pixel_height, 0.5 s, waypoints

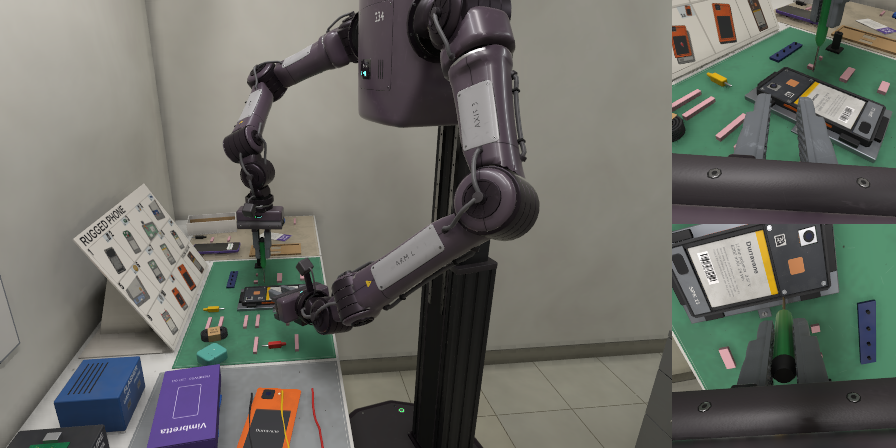R -189 446 1023, 0 100 0, -100 0 3, 14. L -129 471 860, -58 21 78, 80 0 60, 20. Base. Camera 562, 0 34 94, 100 0 0

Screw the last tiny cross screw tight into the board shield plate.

R262253112500455500486 L278292090
